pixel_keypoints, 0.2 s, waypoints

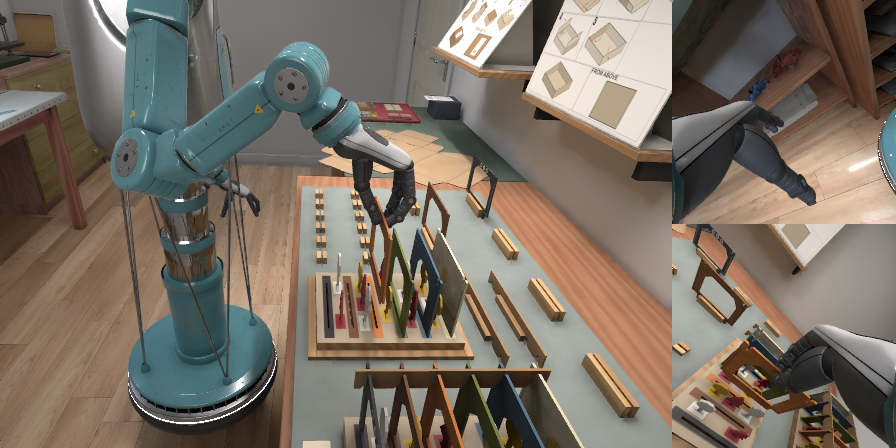R 65 -12 611, 4 90 43, 100 -6 5, 0, tips 15 40 124, 21 55 125, 4 55 126. L -344 -37 1534, -7 87 49, -97 5 -23, 96, tips 15 12 123, 21 -106 124, 4 -106 125. Base. Camera 1317, 5 -87 -49

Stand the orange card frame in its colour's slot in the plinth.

R542389526533509523550508523t501504498i500498499m500499499 L402437500387484500420482500 B500500500
